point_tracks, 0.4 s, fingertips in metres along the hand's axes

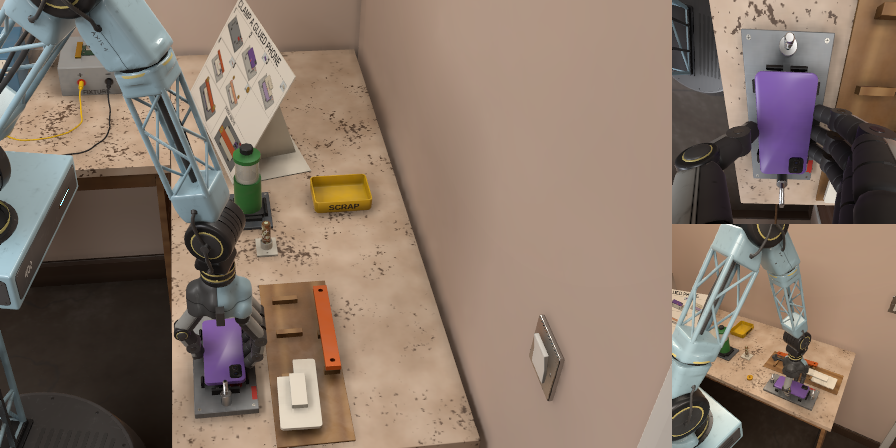R -206 223 1628, -4 77 64, 99 -5 12, 66, tips 0 -45 175, 30 44 178, 0 45 178, -30 45 178. Camera 2114, 4 -77 -64
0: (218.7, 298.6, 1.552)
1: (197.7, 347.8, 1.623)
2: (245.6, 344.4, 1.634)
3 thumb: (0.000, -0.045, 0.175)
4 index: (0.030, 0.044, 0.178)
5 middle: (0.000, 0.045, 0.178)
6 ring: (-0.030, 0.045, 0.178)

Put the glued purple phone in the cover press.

0: (219.1, 303.3, 1.559)
1: (202.4, 351.8, 1.631)
2: (241.8, 349.0, 1.639)
3 thumb: (0.000, -0.024, 0.171)
4 index: (0.030, 0.032, 0.176)
5 middle: (0.000, 0.032, 0.176)
6 ring: (-0.030, 0.034, 0.177)
